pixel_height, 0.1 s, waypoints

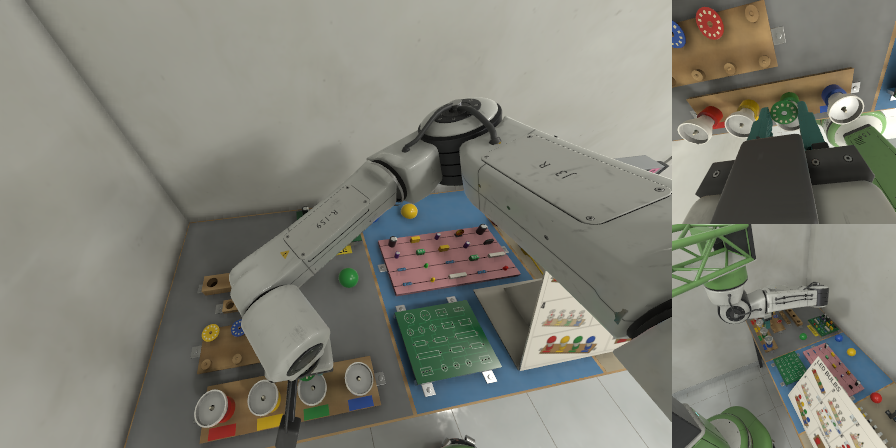R -55 506 78, -1 100 0, 99 1 16, 38. Base. Camera 616, 0 77 64, 100 0 0

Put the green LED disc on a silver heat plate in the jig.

R309385107500499499497 B500500500
